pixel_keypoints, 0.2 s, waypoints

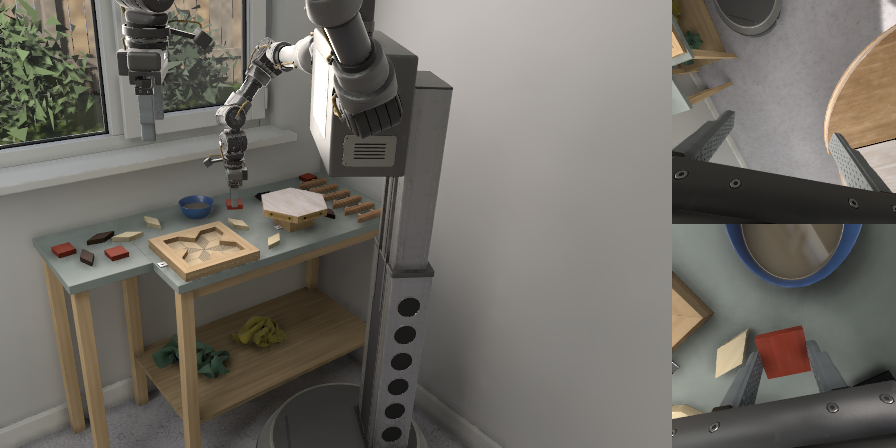R -349 -82 2036, -7 90 44, -24 -44 87, 51. L -298 -166 971, -6 90 43, 16 44 -89, 110. Base. Camera 892, 6 -90 -43

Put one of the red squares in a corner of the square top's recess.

R397417477397472478398462476 L312234500 B500500500
